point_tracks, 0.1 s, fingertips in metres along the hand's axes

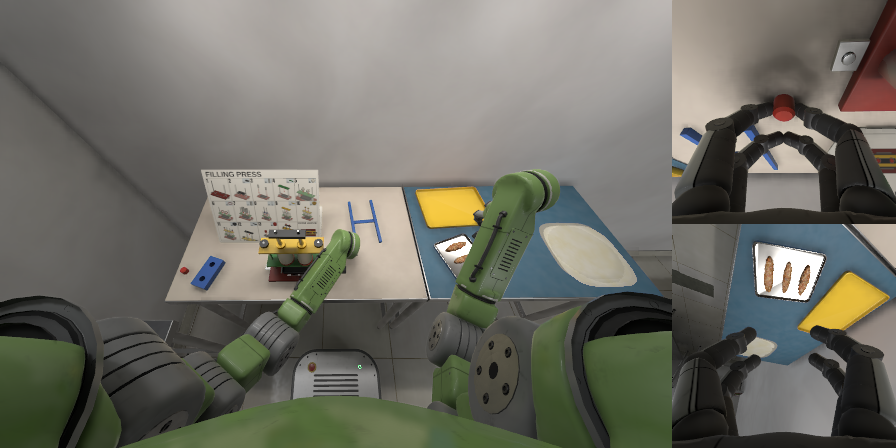R 454 13 628, 43 28 86, -51 -71 49, 59, tips 19 -38 146, 18 37 146, -18 38 146, -18 -37 146. L 30 100 899, 2 16 99, -100 -4 3, 18, tips 18 17 146, 18 -18 146, -18 -6 142, -18 6 142. Base. Camera 1666, 0 -56 -83
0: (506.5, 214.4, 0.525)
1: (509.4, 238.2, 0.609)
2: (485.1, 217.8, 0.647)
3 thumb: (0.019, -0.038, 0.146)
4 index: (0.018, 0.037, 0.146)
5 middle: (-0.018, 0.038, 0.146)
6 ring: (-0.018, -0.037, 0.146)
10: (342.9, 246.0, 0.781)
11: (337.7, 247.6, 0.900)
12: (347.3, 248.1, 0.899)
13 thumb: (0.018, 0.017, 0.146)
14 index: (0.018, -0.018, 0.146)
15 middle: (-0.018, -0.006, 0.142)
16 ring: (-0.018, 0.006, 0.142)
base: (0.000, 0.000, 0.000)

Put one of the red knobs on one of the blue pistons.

0: (506.5, 214.4, 0.525)
1: (509.5, 238.2, 0.609)
2: (485.1, 217.7, 0.647)
4 index: (0.018, 0.038, 0.146)
5 middle: (-0.018, 0.037, 0.146)
6 ring: (-0.018, -0.038, 0.146)
10: (343.4, 241.5, 0.759)
11: (339.8, 243.9, 0.878)
12: (345.9, 244.1, 0.877)
13 thumb: (0.018, 0.005, 0.141)
14 index: (0.018, -0.001, 0.140)
15 middle: (-0.018, -0.001, 0.140)
16 ring: (-0.018, 0.001, 0.140)
